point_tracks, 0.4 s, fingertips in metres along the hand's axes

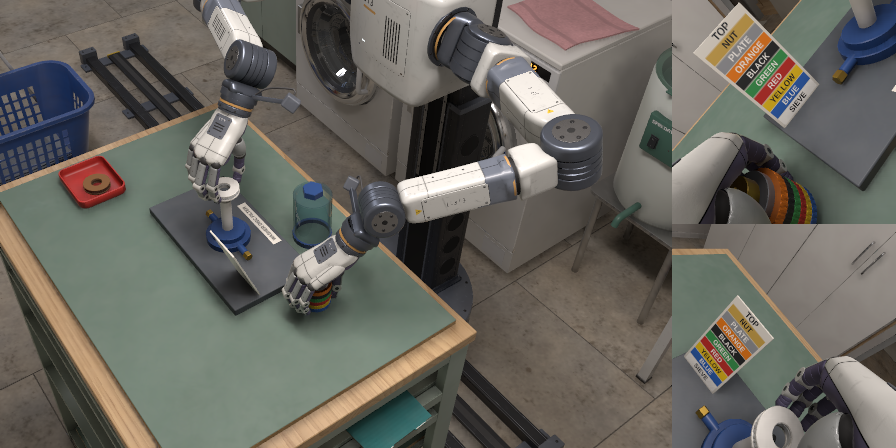R -197 -66 1428, -3 72 70, -56 57 -60, 47, tips 14 15 124, 21 76 125, 4 77 125, -12 71 122, -28 73 109. L -37 125 1416, -3 72 69, 96 -17 22, 46, tips 13 -15 125, 22 -76 125, 5 -77 126, -13 -71 122, -28 -73 109. Base. Camera 2024, 3 -72 -70
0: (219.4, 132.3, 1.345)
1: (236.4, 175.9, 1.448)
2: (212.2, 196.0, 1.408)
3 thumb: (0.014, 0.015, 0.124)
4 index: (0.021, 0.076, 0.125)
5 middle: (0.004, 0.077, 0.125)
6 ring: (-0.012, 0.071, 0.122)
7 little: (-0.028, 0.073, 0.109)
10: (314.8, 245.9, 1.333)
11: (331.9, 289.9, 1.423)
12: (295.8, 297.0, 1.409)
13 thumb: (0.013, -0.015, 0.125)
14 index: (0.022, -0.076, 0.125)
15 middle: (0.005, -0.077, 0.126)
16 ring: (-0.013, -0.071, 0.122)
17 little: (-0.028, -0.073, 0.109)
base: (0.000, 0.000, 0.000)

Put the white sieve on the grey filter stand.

0: (219.6, 134.7, 1.348)
1: (233.8, 180.3, 1.447)
2: (215.2, 195.8, 1.416)
3 thumb: (0.015, 0.028, 0.122)
4 index: (0.021, 0.069, 0.124)
5 middle: (0.004, 0.073, 0.124)
6 ring: (-0.012, 0.070, 0.122)
10: (314.8, 245.7, 1.332)
11: (327.9, 290.5, 1.421)
12: (299.9, 296.0, 1.410)
13 thumb: (0.016, -0.032, 0.122)
14 index: (0.021, -0.066, 0.124)
15 middle: (0.004, -0.071, 0.124)
